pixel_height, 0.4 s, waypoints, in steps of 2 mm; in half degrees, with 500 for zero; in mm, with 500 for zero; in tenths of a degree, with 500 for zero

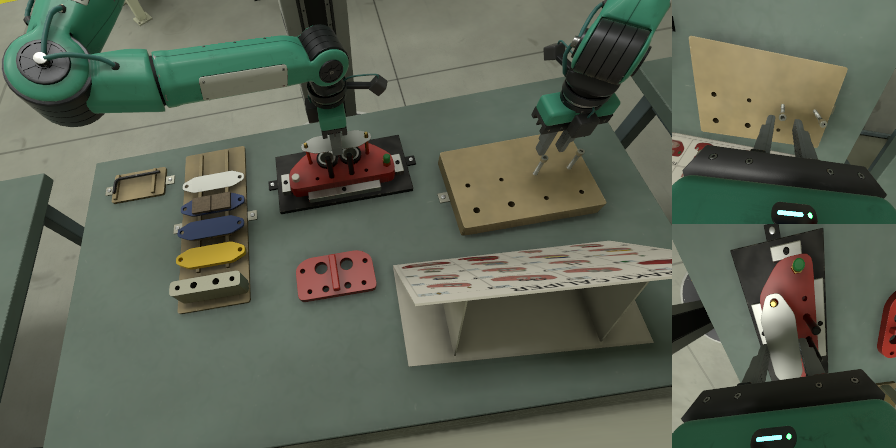R -72 632 522, -1 100 0, 13 0 -99, 43. L 338 618 458, 0 100 0, 99 0 14, 27. Base. Camera 1541, -10 89 45, 99 11 0

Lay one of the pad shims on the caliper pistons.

R337150435500500500487 L551145462 B500500500
